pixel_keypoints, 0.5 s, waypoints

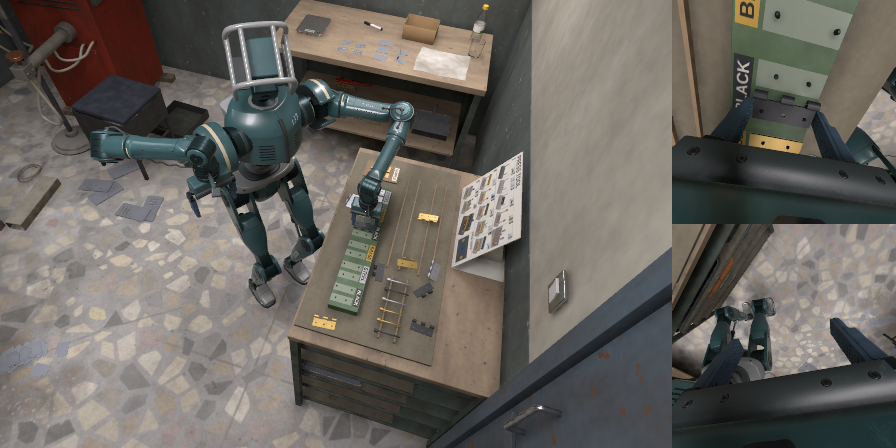R -356 -62 1244, -5 61 79, -77 48 -42, 110. L 109 1 1598, -4 60 80, -96 -25 14, 75. Base. Camera 1317, 5 -61 -79

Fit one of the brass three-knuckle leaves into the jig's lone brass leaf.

R372425500 L532467497515492497542502497
